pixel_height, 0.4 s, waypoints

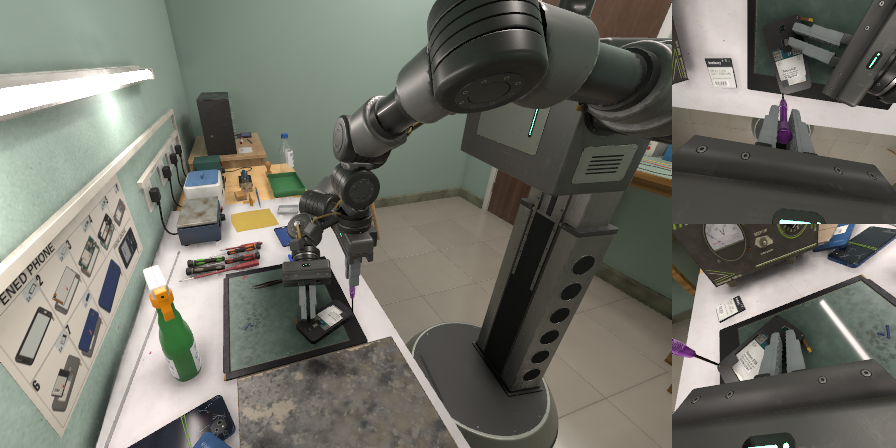R -61 492 492, 9 51 -85, -99 0 -11, 8. L 33 404 513, 0 100 0, -23 0 97, 16. Camera 521, 0 48 88, 100 0 0

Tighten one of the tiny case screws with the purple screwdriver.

R308314026501500500501 L352276115500613499484
